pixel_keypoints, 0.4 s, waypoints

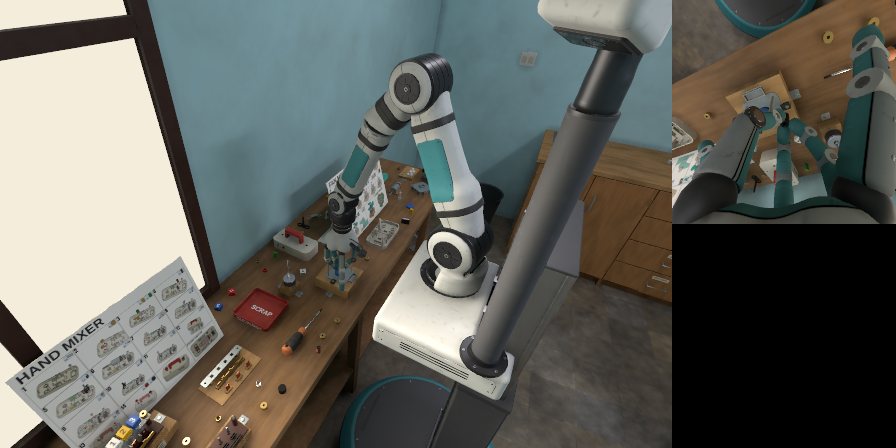R 15 133 1177, -2 80 60, -96 -19 22, 9, tips 0 -10 147, 101 -33 138, 8 11 147, -8 10 147, -103 -34 138. Base. Camera 958, 2 -80 -60

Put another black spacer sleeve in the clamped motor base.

R508510515510554515504553513t500504498i500500500m498498499r502497498l496499497
